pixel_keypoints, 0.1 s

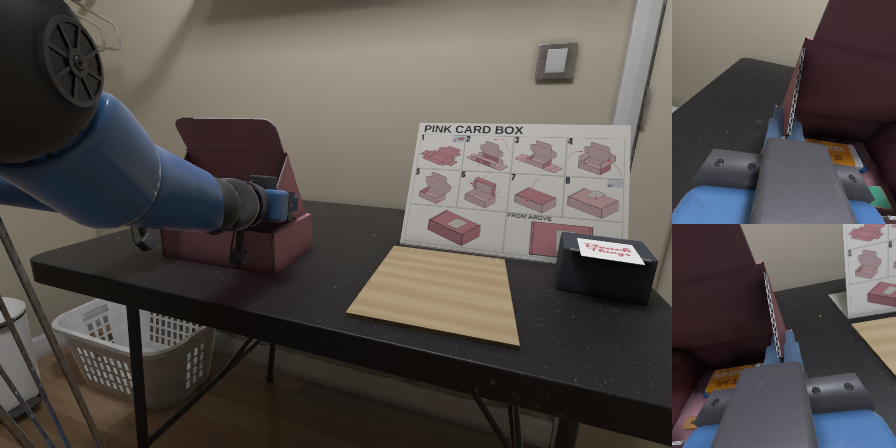R -89 -39 707, 34 -7 94, 94 11 -33, 6. L -299 -62 782, 34 -7 94, 94 11 -33, 6. Base. Camera 259, 1 -97 -26

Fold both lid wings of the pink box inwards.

R418469501448467500457468502 L310453500365456496349454504 B500500500
